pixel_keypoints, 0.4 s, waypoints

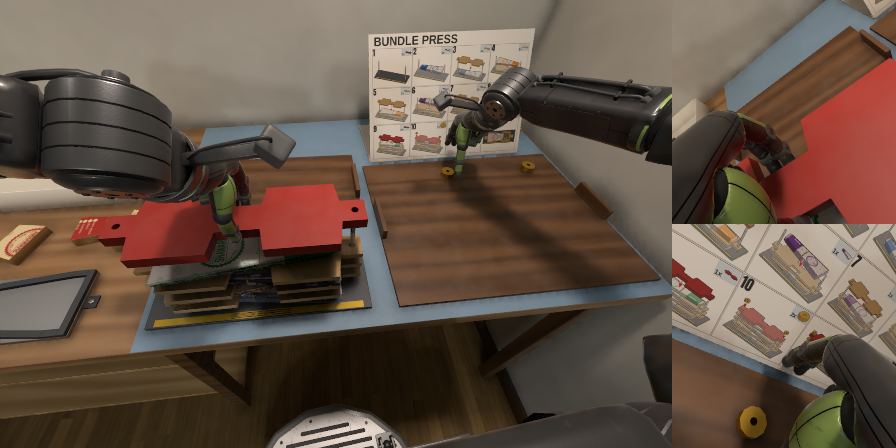R 286 -167 696, 0 65 76, 12 -75 65, 96, tips 15 -11 123, 23 104 125, 6 105 126, -10 40 66, -22 40 60. L -139 -10 408, 2 64 77, 11 76 -64, 40, tips 15 -16 124, 24 -70 125, 7 -71 125, -10 -43 56, -22 -42 51. Base. Head -10 49. Camera 494, 0 -65 -76

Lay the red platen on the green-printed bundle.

R635324501619412515615380488t500514501i500477501m500479500r500500500l500500500 L373384516400508522404473500t503467491i498518495m499516494r500500499l501501501 B500500500
